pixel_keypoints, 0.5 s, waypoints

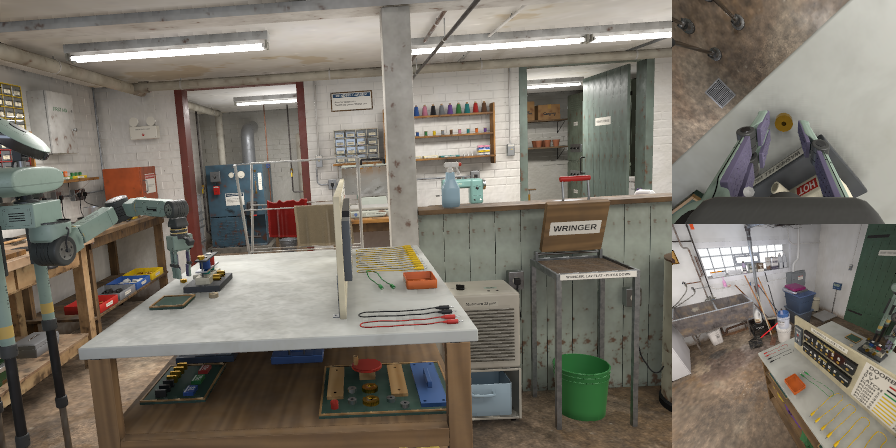R -585 186 1999, 6 99 13, 67 -14 73, 36. Base. Camera 1316, -6 -99 -13

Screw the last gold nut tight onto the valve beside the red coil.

R344531501341579501353575501
